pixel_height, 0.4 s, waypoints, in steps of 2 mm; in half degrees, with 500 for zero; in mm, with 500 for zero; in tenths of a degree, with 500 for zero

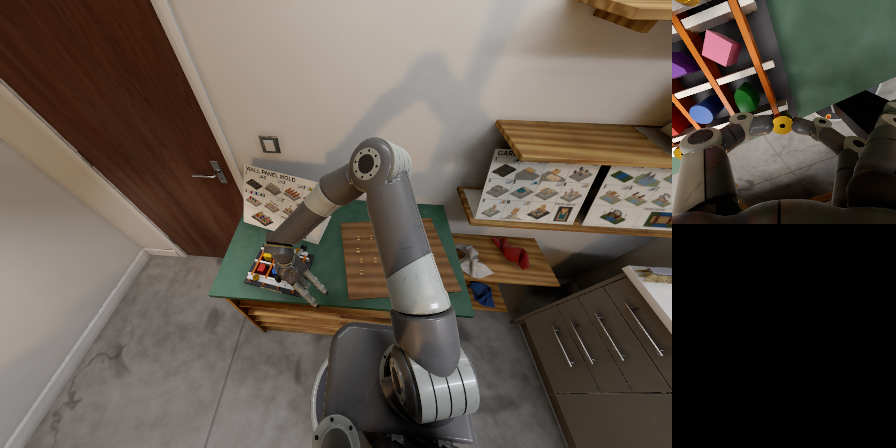R -161 862 361, 4 100 -3, 83 -5 -56, 21, tips 0 -25 156, 30 126 156, 0 19 158, -30 126 155. Base. Camera 1792, 0 79 61, 100 0 0

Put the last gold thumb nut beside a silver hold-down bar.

R283283466500500501485t500512495i500500500m500480489r500501500 B500500500
